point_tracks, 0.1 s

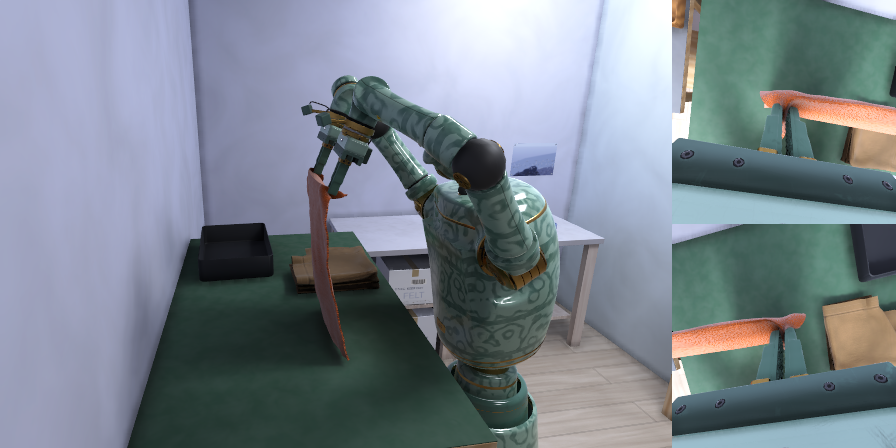R -47 -146 1272, -38 90 20, -21 -30 93, 5. L -6 -79 1059, -39 89 23, -15 -31 94, 6. Base. Camera 677, 1 -95 -30
0: (334.2, 125.5, 1.248)
1: (318.1, 169.0, 1.260)
2: (316.5, 167.2, 1.283)
10: (353.5, 136.9, 1.031)
11: (331.3, 186.1, 1.071)
12: (333.1, 188.9, 1.046)
base: (0.000, 0.000, 0.000)

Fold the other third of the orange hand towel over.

0: (330.4, 115.6, 1.239)
1: (311.4, 158.3, 1.252)
2: (310.4, 156.8, 1.275)
10: (348.5, 125.5, 1.020)
11: (323.7, 174.8, 1.056)
12: (325.7, 177.2, 1.032)
